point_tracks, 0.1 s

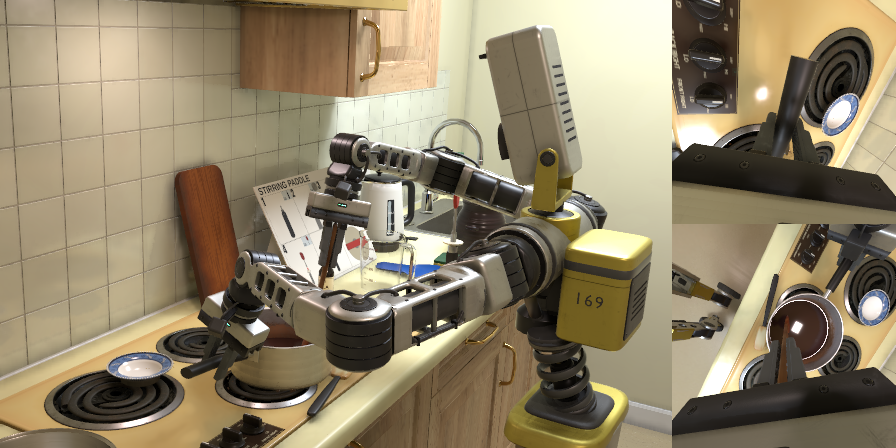R -15 68 1472, -20 98 4, -95 -18 -25, 9. L -209 244 1350, -40 82 41, -75 -55 36, 23. Base. Camera 673, 4 -97 -25
0: (339.7, 196.2, 1.467)
1: (334.2, 260.6, 1.475)
2: (319.5, 258.0, 1.468)
10: (237.7, 311.6, 1.301)
11: (204.3, 358.0, 1.358)
12: (221.8, 373.5, 1.342)
base: (0.000, 0.000, 0.000)

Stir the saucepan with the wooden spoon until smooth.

0: (335.5, 187.5, 1.468)
1: (332.2, 251.7, 1.478)
2: (321.9, 250.6, 1.473)
10: (237.6, 311.7, 1.301)
11: (205.3, 359.1, 1.357)
12: (220.5, 372.5, 1.343)
